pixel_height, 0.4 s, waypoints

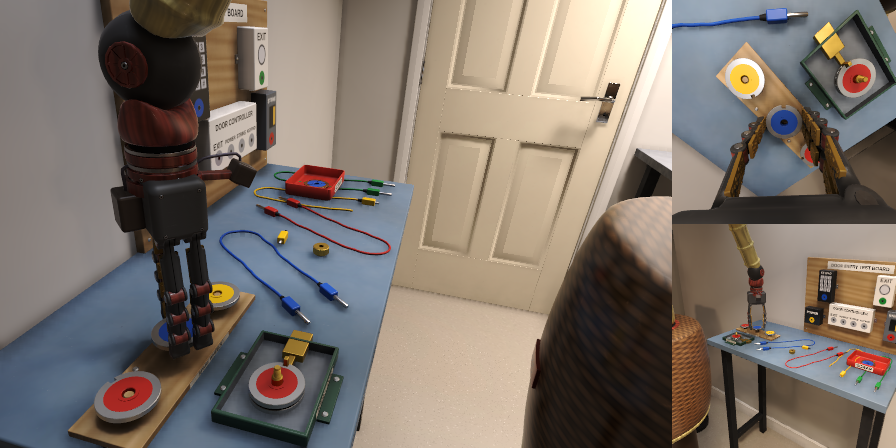R -157 321 398, 0 100 0, 60 0 -80, 58. Camera 372, 3 43 90, 100 -7 0

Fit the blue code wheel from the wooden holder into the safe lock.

R217309081500467500491
